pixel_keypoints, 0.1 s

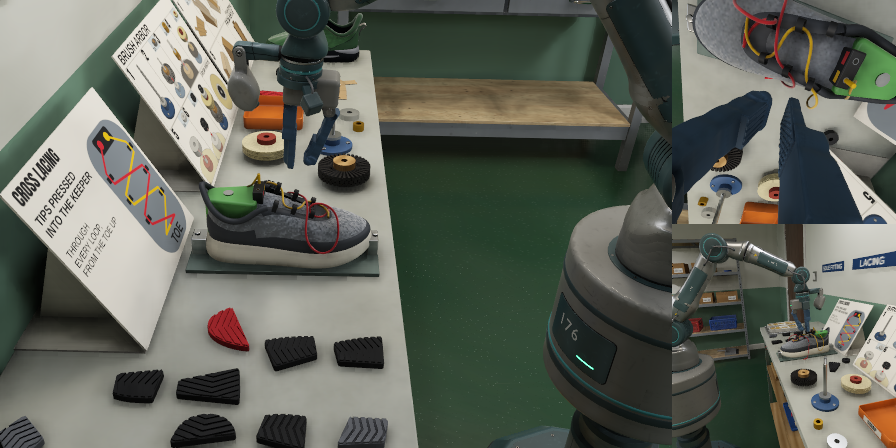R -66 -107 1082, -10 81 58, -100 -8 -5, 14. Base. Camera 1502, 2 -84 -54

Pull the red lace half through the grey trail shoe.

R467320524466421522443414522 B500500500
